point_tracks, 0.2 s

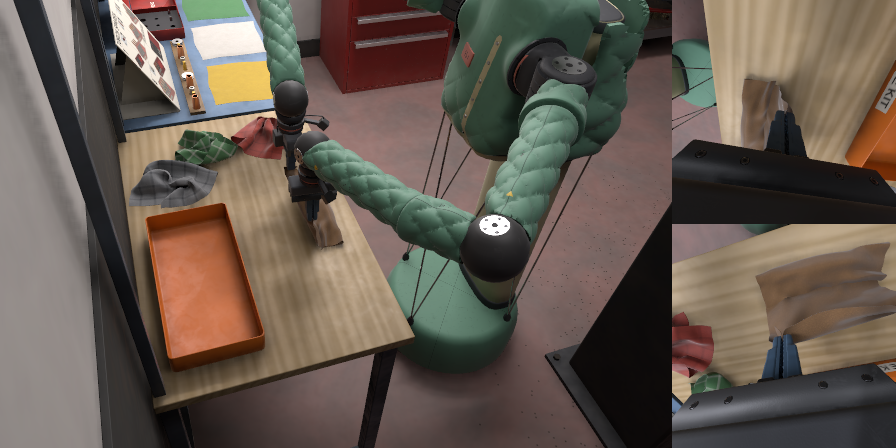R -122 -161 1580, -5 69 72, 31 70 -65, 2. L -61 -24 1480, -5 69 72, -97 14 -20, 2. Base. Camera 2011, 5 -69 -72
0: (289.7, 127.0, 1.494)
1: (288.8, 160.5, 1.587)
2: (290.9, 165.7, 1.573)
10: (311.8, 178.1, 1.394)
11: (306.7, 214.3, 1.478)
12: (315.3, 213.1, 1.482)
base: (0.000, 0.000, 0.000)

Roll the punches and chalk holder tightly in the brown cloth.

0: (293.8, 124.9, 1.495)
1: (292.6, 158.6, 1.588)
2: (294.7, 163.6, 1.574)
10: (314.9, 176.7, 1.393)
11: (310.0, 212.9, 1.477)
12: (317.8, 211.6, 1.481)
